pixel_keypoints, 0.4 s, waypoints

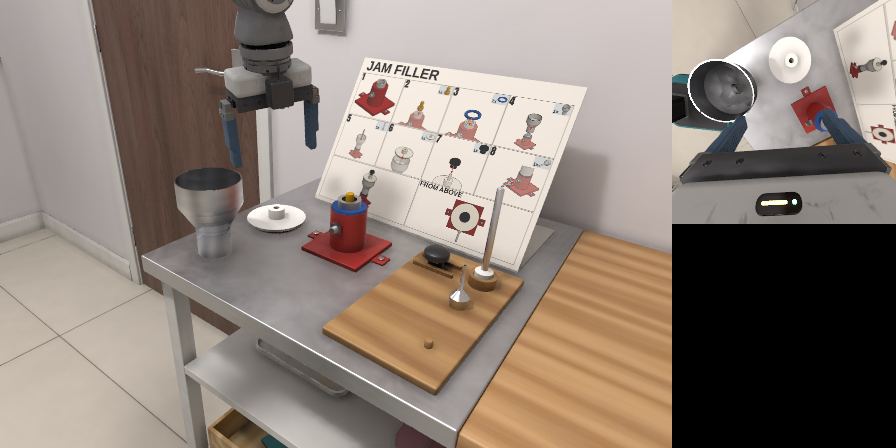R -91 -113 704, 0 82 57, 87 -29 41, 110. Camera 1241, 3 -89 -45

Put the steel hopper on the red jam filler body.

R401255500372398469441363512
